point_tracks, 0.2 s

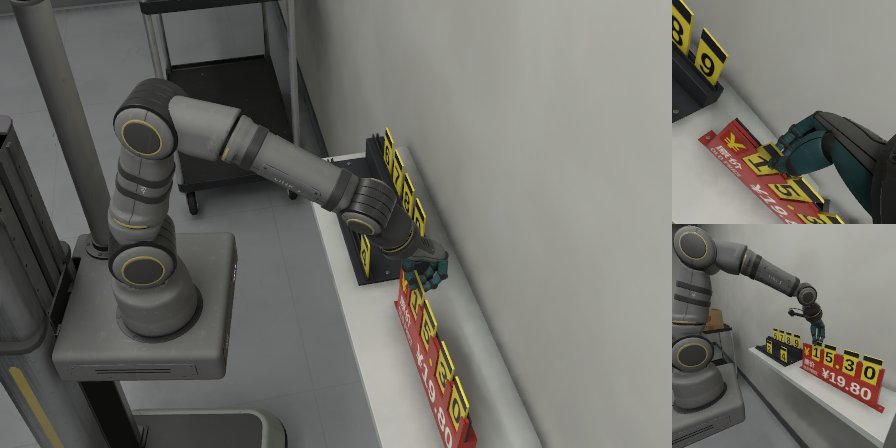R 134 94 1160, -6 74 67, 97 -12 22, 4, tips 12 29 105, 18 46 104, 4 46 104. Base. Camera 1057, 0 -70 -72
0: (429.8, 226.2, 1.080)
1: (411.7, 282.9, 1.158)
2: (426.0, 280.8, 1.163)
3: (0.012, 0.029, 0.105)
4: (0.018, 0.046, 0.104)
5: (0.004, 0.046, 0.104)
base: (0.000, 0.000, 0.000)

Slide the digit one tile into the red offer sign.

0: (430.3, 218.4, 1.068)
1: (407.8, 276.9, 1.144)
2: (430.6, 273.5, 1.152)
3: (0.012, 0.021, 0.104)
4: (0.018, 0.056, 0.104)
5: (0.004, 0.055, 0.104)
